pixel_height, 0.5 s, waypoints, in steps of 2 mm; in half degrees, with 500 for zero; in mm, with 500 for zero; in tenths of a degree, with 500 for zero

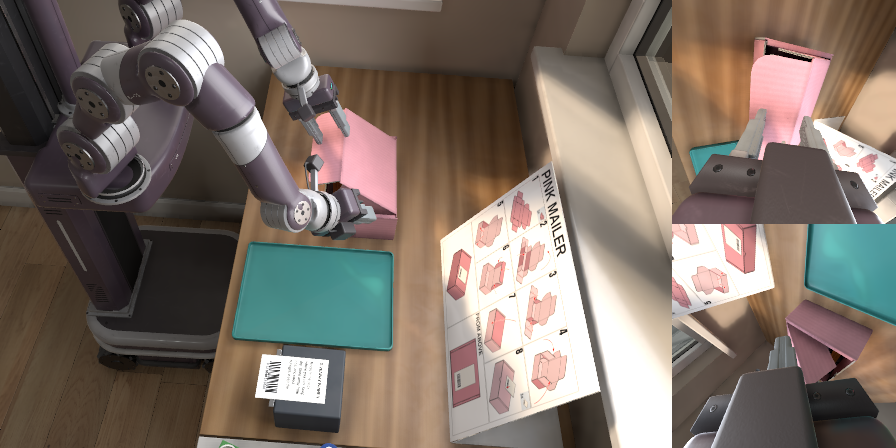R 90 880 684, 64 62 46, -69 72 -2, 0. L 21 857 877, 44 90 -3, 90 -44 -5, 50. Base. Camera 1766, 3 80 60, 100 -4 0

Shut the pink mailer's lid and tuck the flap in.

R408190431499508529501 L331132454500500500501 B500500500
